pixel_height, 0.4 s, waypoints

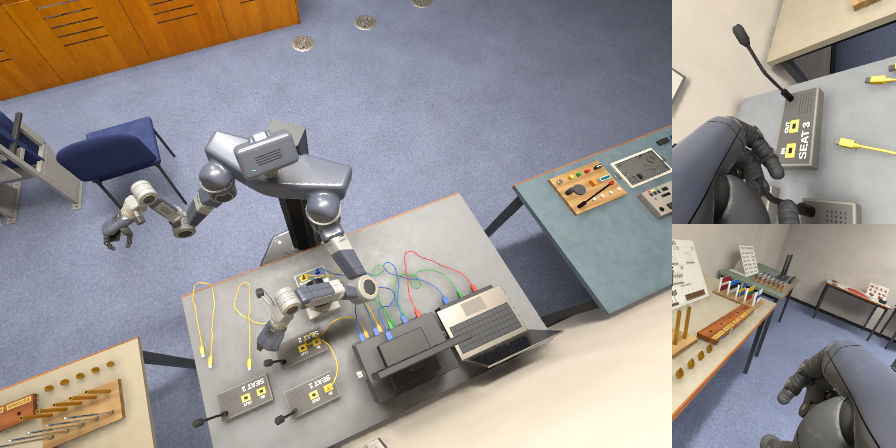R -794 1163 459, -16 88 -44, -87 -34 -35, 18, tips 15 24 124, 15 70 126, 6 44 74, -10 40 66, -21 39 59. L -228 1253 146, 0 100 0, 59 0 81, 10, tips 17 -29 106, 18 -65 108, 6 -43 74, -10 -40 66, -21 -39 60. Base. Camera 1477, 0 90 43, 100 0 0

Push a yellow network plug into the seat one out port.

R119245313499501500501t500500500i500500500m500500500r500500500l500500500 L295339168500551500499t500500500i500500500m499500500r500500500l500500500 B500500500
